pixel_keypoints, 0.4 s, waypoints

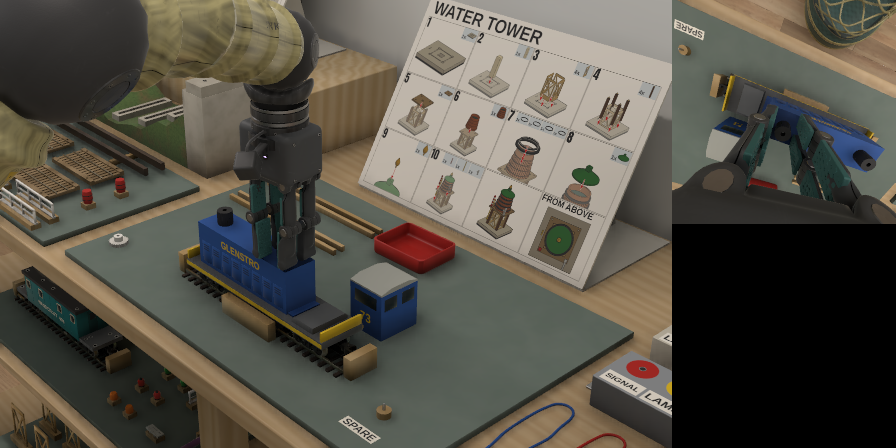R -60 21 1282, 1 89 46, -72 -31 62, 28. Camera 734, -1 -89 -46

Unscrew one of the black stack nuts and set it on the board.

R443381499444540495449510505
